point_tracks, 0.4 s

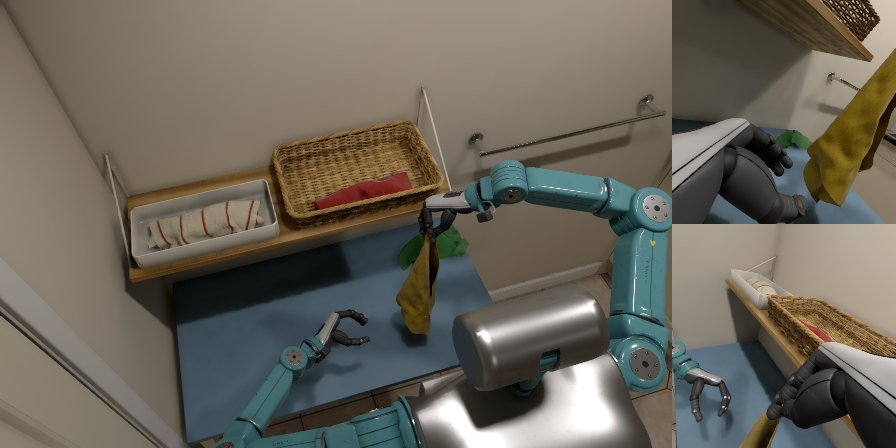R 209 31 1143, -23 82 53, -79 -48 39, 0, tips 9 48 122, 19 34 118, 2 54 129. L 71 274 1309, 92 17 36, 9 78 -62, 35, tips 15 -22 124, 21 -72 125, 4 -72 125. Base. Camera 1386, -3 -61 -79
0: (446.2, 191.5, 1.079)
1: (431.4, 238.8, 1.139)
2: (423.8, 234.5, 1.147)
3: (0.009, 0.048, 0.122)
4: (0.019, 0.034, 0.118)
5: (0.002, 0.054, 0.129)
10: (319.2, 324.1, 1.266)
11: (363.7, 338.7, 1.292)
12: (361.0, 319.2, 1.326)
13: (0.015, -0.022, 0.124)
14: (0.021, -0.072, 0.125)
15: (0.004, -0.072, 0.125)
base: (0.000, 0.000, 0.000)

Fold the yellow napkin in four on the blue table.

0: (443.2, 191.4, 1.079)
1: (433.6, 239.9, 1.137)
2: (425.0, 237.0, 1.142)
3: (0.020, 0.079, 0.103)
4: (0.018, 0.023, 0.112)
5: (0.006, 0.034, 0.117)
10: (320.1, 319.6, 1.275)
11: (364.0, 336.4, 1.296)
12: (362.6, 316.9, 1.330)
13: (0.015, -0.021, 0.124)
